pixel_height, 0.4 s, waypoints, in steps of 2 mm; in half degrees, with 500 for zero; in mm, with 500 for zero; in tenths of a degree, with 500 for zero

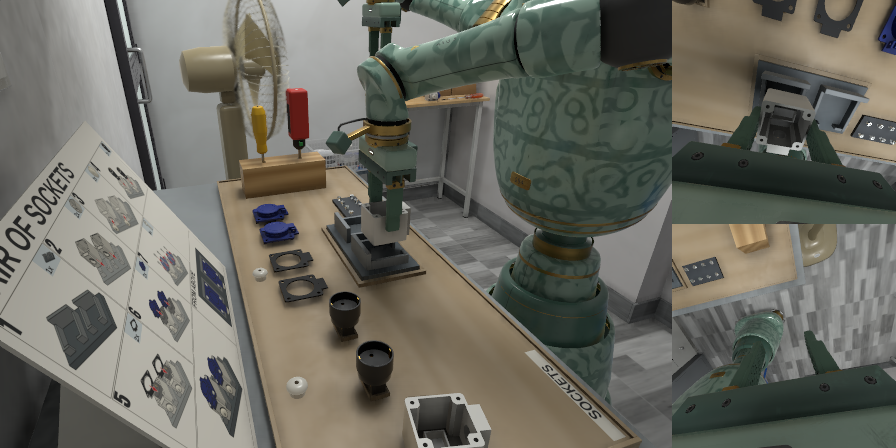R 99 115 1090, 0 100 0, -31 0 95, 54. L 72 299 634, 0 100 1, -31 -1 95, 57. Base. Camera 1236, -1 44 90, 100 2 0

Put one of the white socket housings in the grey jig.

R378060560500500500500 L382218465503500502491
